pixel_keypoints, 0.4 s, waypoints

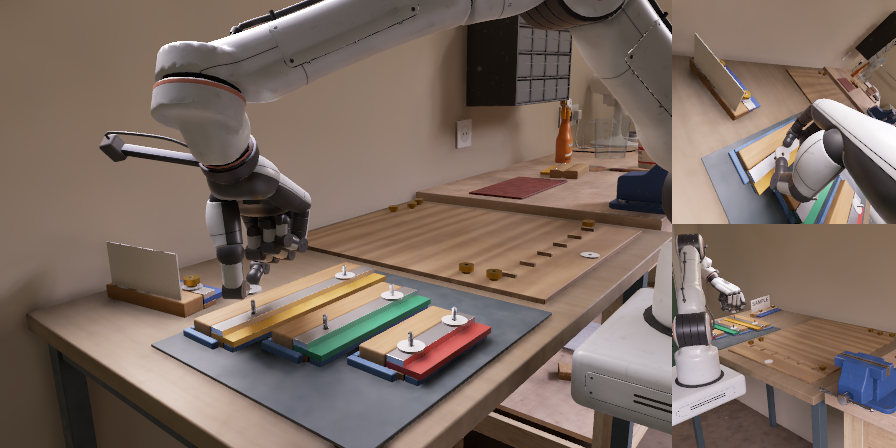R -110 88 736, 4 97 24, 22 -24 94, 11, tips 25 44 155, 25 87 157, 9 64 88, -14 61 79, -31 60 72. Camera 317, -4 -97 -24

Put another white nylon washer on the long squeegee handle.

R409476505413614510418605496t501505498i501494497m500500500r500500500l501500500
